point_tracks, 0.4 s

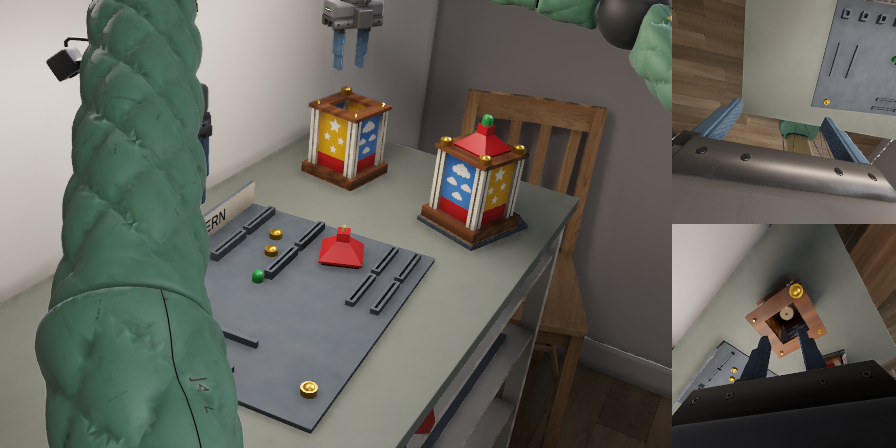R 26 -322 1560, -8 87 49, 86 -19 48, 39. L -174 -11 753, -8 87 48, 52 -38 77, 110. Base. Camera 709, 8 -87 -48
0: (353.5, -0.5, 1.502)
1: (335.3, 61.9, 1.546)
2: (360.6, 59.1, 1.574)
10: (148.6, 92.2, 0.695)
11: (197.2, 188.4, 0.803)
12: (101.8, 238.1, 0.703)
base: (0.000, 0.000, 0.000)

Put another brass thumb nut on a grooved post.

0: (363.0, 16.7, 1.419)
1: (346.0, 83.4, 1.457)
2: (366.4, 77.6, 1.497)
10: (149.3, 91.7, 0.696)
11: (197.7, 187.9, 0.803)
12: (102.4, 237.4, 0.704)
